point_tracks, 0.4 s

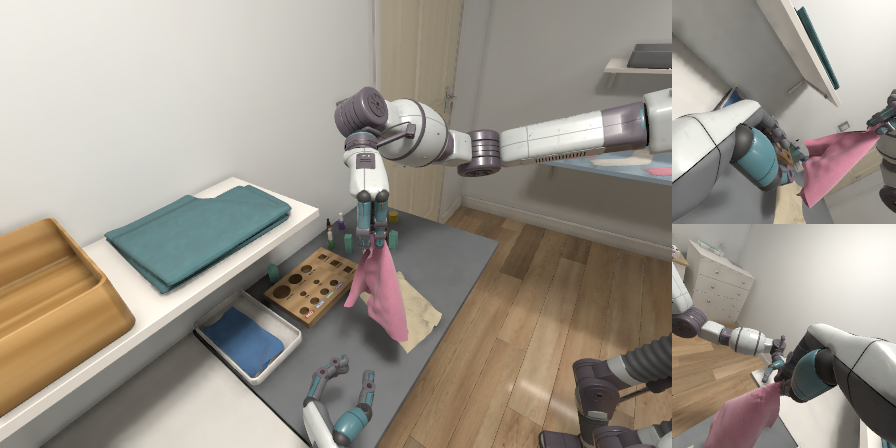R 72 29 592, 7 94 34, -12 34 -93, 0, tips 17 49 153, 30 59 154, 5 62 155. L 34 279 587, 49 -47 73, 87 21 -44, 32, tips 21 -32 153, 30 -84 154, 6 -84 154. Base. Camera 755, -9 -82 -57
0: (371.5, 175.2, 0.551)
1: (373.4, 236.1, 0.601)
2: (373.4, 240.2, 0.582)
3: (0.017, 0.049, 0.153)
4: (0.030, 0.059, 0.154)
5: (0.005, 0.062, 0.155)
10: (319.1, 433.9, 0.499)
11: (365.5, 378.0, 0.576)
12: (340.8, 366.3, 0.599)
13: (0.021, -0.032, 0.153)
14: (0.030, -0.084, 0.154)
15: (0.006, -0.084, 0.154)
base: (0.000, 0.000, 0.000)

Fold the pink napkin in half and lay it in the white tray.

0: (370.1, 176.0, 0.547)
1: (374.3, 236.9, 0.597)
2: (376.2, 241.1, 0.578)
3: (0.023, 0.068, 0.148)
4: (0.029, 0.049, 0.149)
5: (0.006, 0.055, 0.152)
10: (321.2, 434.6, 0.500)
11: (367.8, 378.7, 0.575)
12: (343.0, 366.7, 0.598)
